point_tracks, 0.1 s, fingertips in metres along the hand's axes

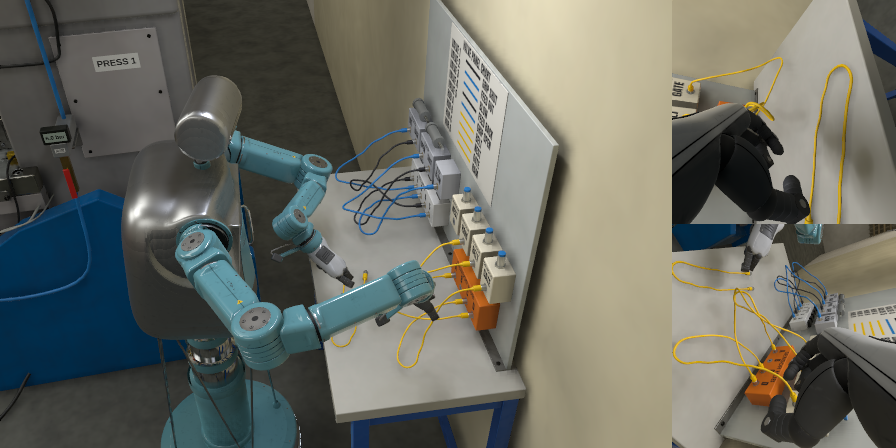R 205 177 1369, 51 64 58, -14 -60 79, 12, tips 17 28 106, 18 66 107, 6 43 74. L 13 148 1700, 30 48 82, -74 -43 52, 18, tips 17 -23 107, 17 -69 108, 6 -43 74. Base. Camera 1245, -2 -79 -61
0: (406.3, 272.8, 1.300)
1: (433.6, 311.5, 1.357)
2: (429.8, 301.0, 1.382)
3 thumb: (0.017, 0.028, 0.106)
4 index: (0.018, 0.066, 0.107)
5 middle: (0.006, 0.043, 0.074)
10: (325.8, 259.2, 1.601)
11: (334.6, 275.6, 1.710)
12: (345.3, 282.4, 1.690)
13 thumb: (0.017, -0.023, 0.107)
14 index: (0.017, -0.069, 0.108)
15 middle: (0.006, -0.043, 0.074)
base: (0.000, 0.000, 0.000)

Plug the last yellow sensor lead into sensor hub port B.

0: (406.3, 272.8, 1.300)
1: (433.6, 311.6, 1.357)
2: (429.8, 301.1, 1.382)
3 thumb: (0.018, 0.028, 0.106)
10: (330.6, 251.7, 1.628)
11: (334.5, 268.0, 1.739)
12: (346.9, 272.2, 1.725)
13 thumb: (0.016, -0.021, 0.106)
14 index: (0.018, -0.066, 0.107)
